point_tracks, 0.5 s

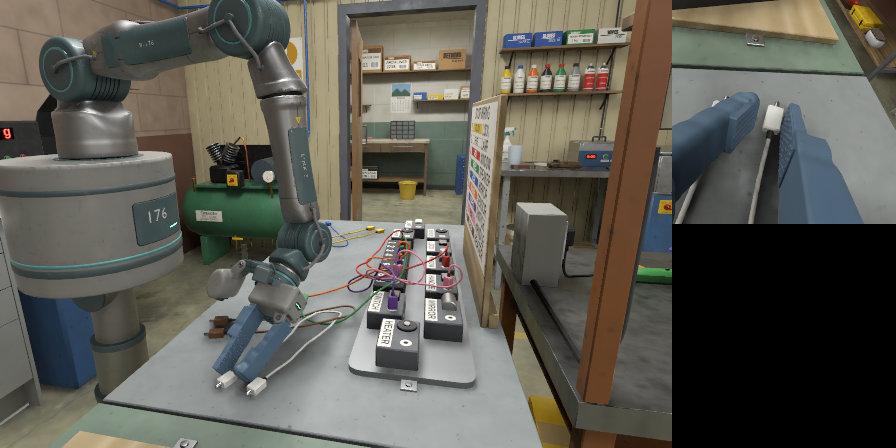R -164 214 603, -43 74 -52, -84 -13 52, 25. Base. Camera 1237, -2 -97 -25
0: (267.2, 299.1, 0.666)
1: (236.1, 370.7, 0.592)
2: (215.3, 361.4, 0.615)
base: (0.000, 0.000, 0.000)

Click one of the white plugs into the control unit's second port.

0: (266.2, 299.8, 0.665)
1: (229.3, 369.1, 0.598)
2: (220.0, 364.9, 0.608)
